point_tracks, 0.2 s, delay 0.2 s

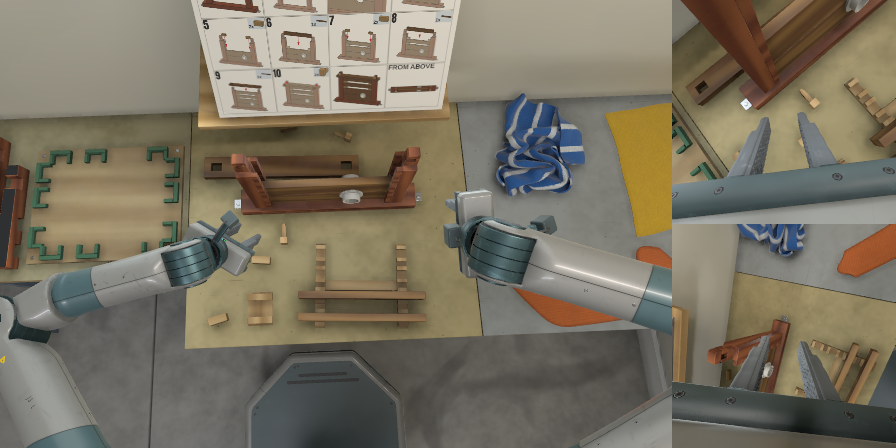R 218 -12 824, 3 -19 98, 12 98 18, 43. L -204 23 1011, 18 -17 97, 87 50 -8, 42. Base. Camera 1110, 0 -23 -97
0: (470.7, 229.4, 0.706)
1: (451.7, 199.6, 0.818)
2: (454.2, 232.7, 0.830)
10: (222.3, 244.7, 0.895)
11: (256.5, 240.0, 1.009)
12: (233.4, 226.5, 1.014)
base: (0.000, 0.000, 0.000)

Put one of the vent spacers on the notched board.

0: (470.5, 229.4, 0.706)
1: (451.6, 199.7, 0.818)
2: (454.1, 232.8, 0.830)
10: (192.8, 260.1, 0.933)
11: (224.3, 246.8, 1.050)
12: (197.1, 244.5, 1.052)
